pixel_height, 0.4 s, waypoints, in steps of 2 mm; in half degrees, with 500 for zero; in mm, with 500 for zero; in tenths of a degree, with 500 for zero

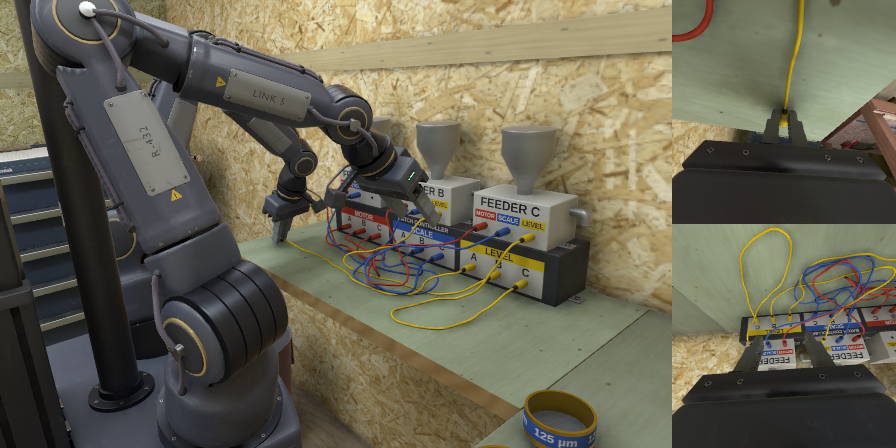R 119 224 757, 51 76 39, -61 0 79, 59. L -159 377 1137, -31 91 28, -68 0 -74, 12. Base. Camera 1180, -1 30 96, 100 5 0

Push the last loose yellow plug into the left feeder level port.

R415213478 L286205441500550500488 B500500500
